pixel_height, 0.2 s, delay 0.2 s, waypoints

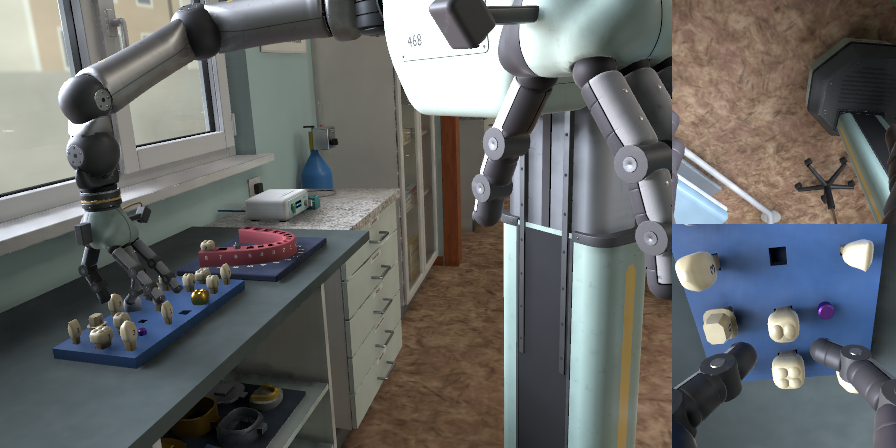R -383 316 890, -1 100 -1, 94 0 -35, 33, tips 0 -27 145, 23 102 130, 0 24 146, -23 102 129. L 132 92 323, 0 100 0, -43 0 90, 126, tips 0 76 145, 23 -74 147, 0 -74 147, -23 -74 147. Base. Camera 403, -2 24 97, 100 7 0

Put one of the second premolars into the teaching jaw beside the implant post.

R119308062501501500498t500501501i500500500m500499500r500501500 L573223312 B500500501
